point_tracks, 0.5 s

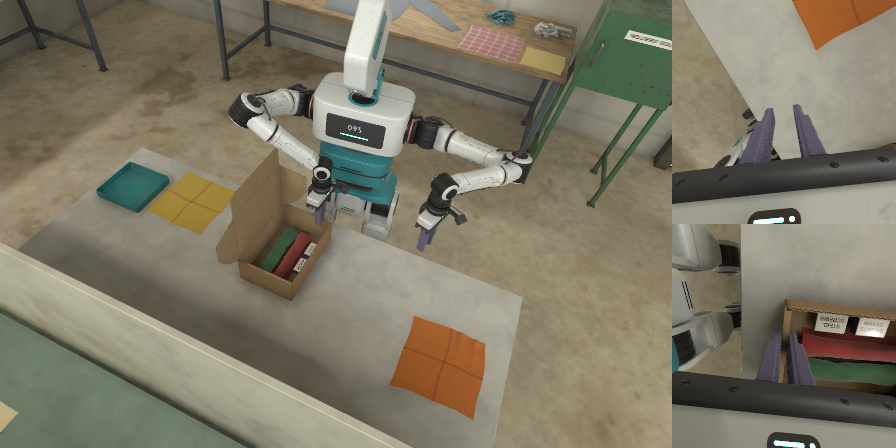R -61 -15 1644, -7 65 76, -46 65 -60, 10. L 286 64 1431, -7 65 75, -67 53 -52, 30. Base. Camera 1327, 7 -65 -75
0: (320.0, 196.5, 1.553)
1: (320.5, 216.4, 1.653)
2: (316.6, 221.6, 1.635)
10: (432.1, 218.2, 1.340)
11: (419.0, 247.0, 1.418)
12: (427.8, 238.5, 1.444)
base: (0.000, 0.000, 0.000)

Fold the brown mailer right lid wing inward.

0: (322.6, 196.4, 1.553)
1: (322.9, 216.6, 1.652)
2: (319.0, 221.1, 1.636)
10: (432.3, 218.0, 1.340)
11: (419.1, 246.9, 1.418)
12: (427.9, 238.4, 1.444)
